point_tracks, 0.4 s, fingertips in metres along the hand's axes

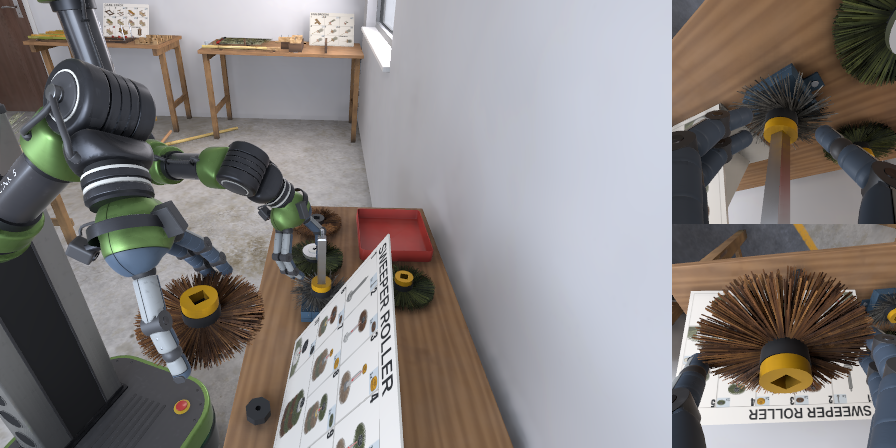R -154 98 445, 35 79 51, -2 -54 84, 126, tips 0 -76 145, 12 75 146, -12 75 146. L -57 80 798, 27 91 31, 62 -41 67, 55, tips 0 37 145, 12 -36 146, -12 -36 147. Base. Camera 601, 3 -84 -54
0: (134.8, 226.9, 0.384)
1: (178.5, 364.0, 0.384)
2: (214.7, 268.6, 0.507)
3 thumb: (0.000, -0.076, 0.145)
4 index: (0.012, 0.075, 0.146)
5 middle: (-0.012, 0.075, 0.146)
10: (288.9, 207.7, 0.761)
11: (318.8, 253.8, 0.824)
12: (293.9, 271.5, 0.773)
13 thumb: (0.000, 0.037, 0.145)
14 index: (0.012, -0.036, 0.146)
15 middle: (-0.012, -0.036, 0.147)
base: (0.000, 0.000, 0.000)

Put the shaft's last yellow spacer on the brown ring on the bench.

0: (134.4, 226.6, 0.384)
1: (179.3, 360.8, 0.387)
2: (213.8, 270.1, 0.504)
3 thumb: (0.000, -0.057, 0.151)
4 index: (0.012, 0.062, 0.150)
5 middle: (-0.012, 0.058, 0.151)
10: (300.1, 219.3, 0.753)
11: (329.5, 264.8, 0.816)
12: (304.9, 283.6, 0.765)
14 index: (0.012, -0.035, 0.146)
